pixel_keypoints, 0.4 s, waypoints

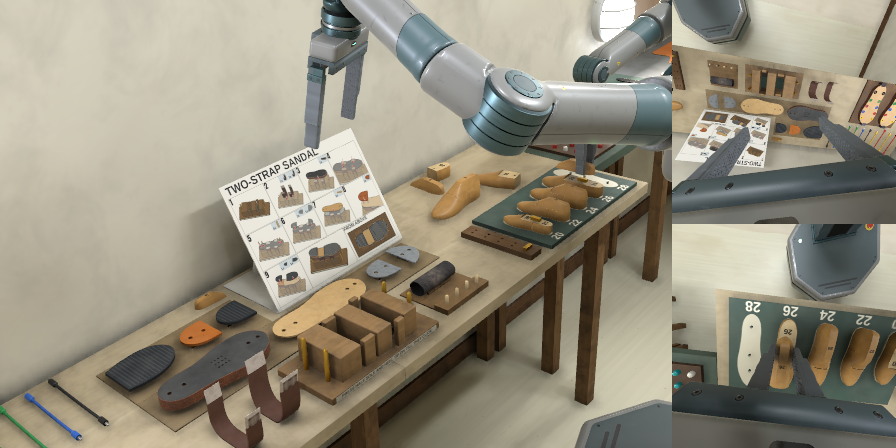R 648 -148 2213, 8 88 46, -71 38 -60, 30. L -9 -168 1445, -10 84 53, -44 44 -78, 128. Base. Camera 1001, -8 -89 -46

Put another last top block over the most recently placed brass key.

R757359493758419492750427494 L501253500 B500500500
